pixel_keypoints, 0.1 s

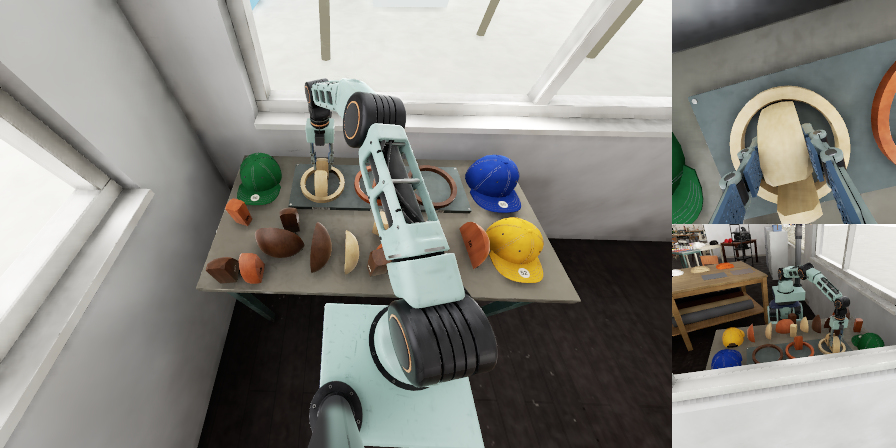R -54 -241 905, 0 54 84, 100 3 -1, 45. Base. Camera 730, 0 -53 -85

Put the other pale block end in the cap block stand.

R484374506480410505492411505 B500500500
